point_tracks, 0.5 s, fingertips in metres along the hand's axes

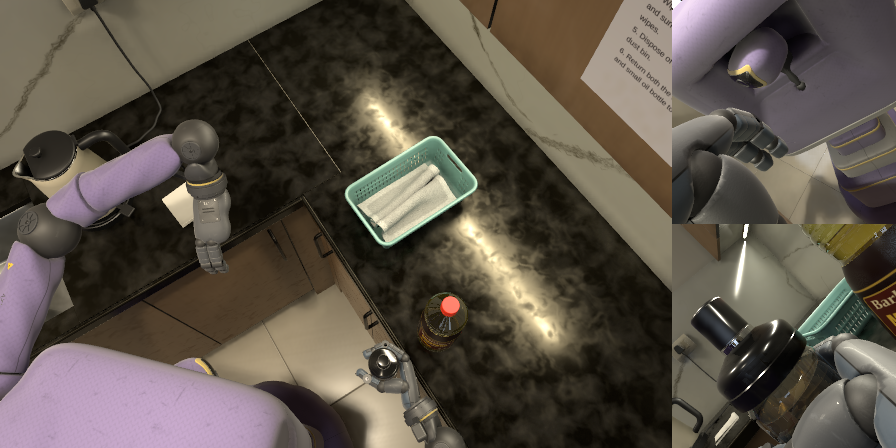R 60 259 975, -93 -26 24, 33 -88 33, 20, tips 17 16 106, 26 51 104, 7 51 104. L -213 31 931, 9 38 92, -8 -92 39, 83, tips 17 11 104, 26 -92 107, 7 -92 107. Camera 1108, -8 -38 -92
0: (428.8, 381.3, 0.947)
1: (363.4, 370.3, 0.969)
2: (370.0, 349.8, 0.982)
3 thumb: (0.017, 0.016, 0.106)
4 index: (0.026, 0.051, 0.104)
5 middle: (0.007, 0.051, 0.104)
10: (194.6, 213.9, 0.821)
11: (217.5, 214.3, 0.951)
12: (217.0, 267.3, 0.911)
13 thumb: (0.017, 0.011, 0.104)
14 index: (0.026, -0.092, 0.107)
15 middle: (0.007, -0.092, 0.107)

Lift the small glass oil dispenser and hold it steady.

0: (371.3, 339.4, 0.980)
1: (310.9, 325.9, 1.006)
2: (315.1, 314.4, 1.014)
3 thumb: (0.017, 0.037, 0.102)
4 index: (0.026, 0.033, 0.095)
5 middle: (0.007, 0.044, 0.102)
10: (197.1, 217.6, 0.831)
11: (223.8, 216.9, 0.960)
12: (213.8, 269.7, 0.923)
